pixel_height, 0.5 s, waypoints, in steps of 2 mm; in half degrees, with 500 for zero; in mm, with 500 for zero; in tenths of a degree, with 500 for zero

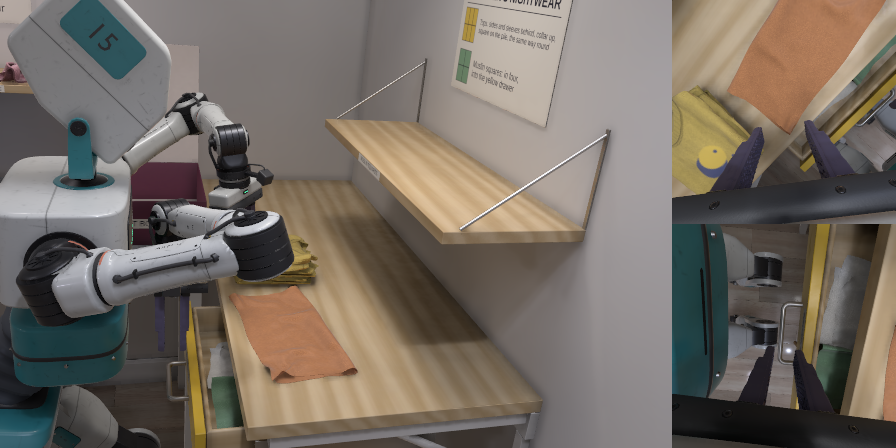R -251 693 1086, 0 100 0, 98 0 19, 28. L -146 591 1283, 13 99 3, -43 8 -90, 60. Base. Camera 1504, 3 36 93, 100 -9 0

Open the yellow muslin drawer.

R168384355500494500500 L242256456 B500500500
